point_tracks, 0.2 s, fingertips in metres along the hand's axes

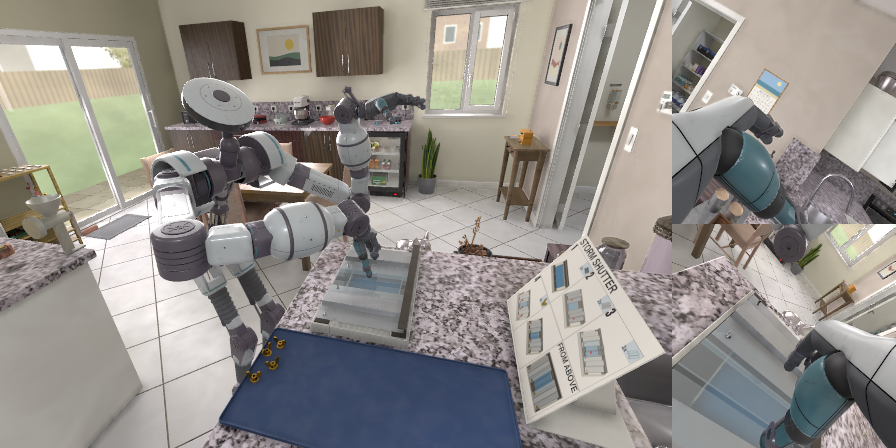R 123 133 1126, 29 89 35, 30 -43 85, 59, tips 21 4 155, 24 112 156, 8 54 112. L 254 -406 1187, 57 54 -62, -80 53 -27, 119, tips 21 14 152, 30 -130 154, 6 -130 154. Base. Camera 731, -5 -90 -44
0: (361.7, 231.0, 1.084)
1: (368.5, 268.2, 1.093)
2: (373.2, 255.9, 1.160)
3 thumb: (0.021, 0.004, 0.155)
4 index: (0.024, 0.112, 0.156)
5 middle: (0.008, 0.054, 0.112)
10: (383.5, 99.9, 1.261)
11: (390.8, 119.0, 1.168)
12: (419.6, 101.8, 1.205)
13 thumb: (0.021, 0.014, 0.152)
14 index: (0.030, -0.130, 0.154)
15 middle: (0.006, -0.130, 0.154)
base: (0.000, 0.000, 0.000)

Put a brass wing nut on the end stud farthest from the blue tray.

0: (361.7, 231.0, 1.084)
1: (366.8, 272.8, 1.070)
2: (374.7, 252.1, 1.182)
3 thumb: (0.021, -0.014, 0.152)
4 index: (0.032, 0.127, 0.154)
5 middle: (0.009, 0.121, 0.155)
10: (383.5, 99.9, 1.261)
11: (390.8, 118.9, 1.168)
12: (419.6, 101.8, 1.205)
